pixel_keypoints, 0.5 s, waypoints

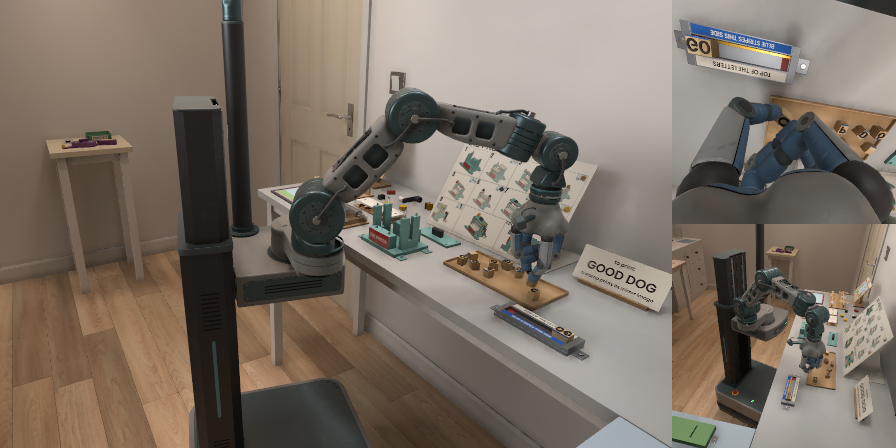R 418 101 1006, -2 93 36, 2 -36 93, 18, tips 0 -18 157, -23 0 94, 0 18 158, 16 0 122. Base. Camera 528, 2 -93 -36

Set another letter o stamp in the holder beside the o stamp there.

R721514410706601424711596406t500505498i499500504m500492496r508500484 B500500500
